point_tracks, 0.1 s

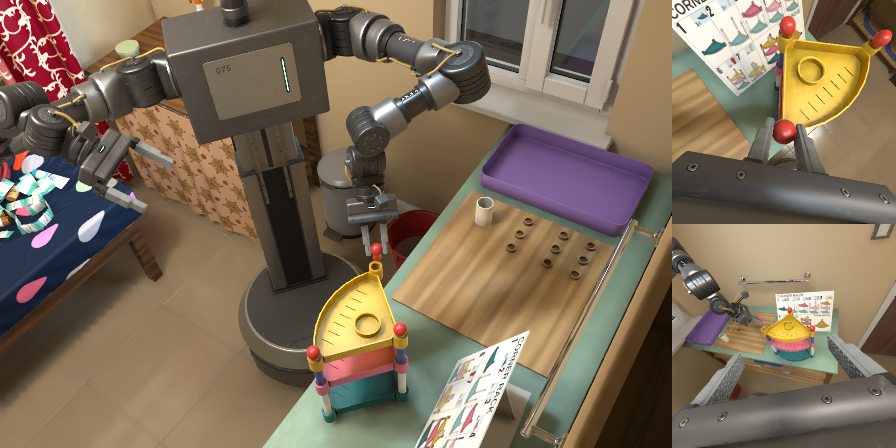R -346 -77 1149, 87 45 20, -24 75 -62, 110. L 92 57 1380, 13 95 29, -99 13 2, 27. Base. Camera 1444, -10 -66 -75
0: (92.4, 152.6, 1.124)
1: (166.7, 159.1, 1.189)
2: (137.7, 207.4, 1.108)
10: (369.7, 197.6, 1.345)
11: (365.3, 249.4, 1.381)
12: (385.8, 246.8, 1.380)
base: (0.000, 0.000, 0.000)

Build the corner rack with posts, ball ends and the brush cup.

0: (93.0, 152.2, 1.124)
1: (167.3, 158.7, 1.190)
2: (138.4, 206.9, 1.108)
10: (368.1, 202.8, 1.358)
11: (369.2, 253.4, 1.393)
12: (377.9, 252.4, 1.392)
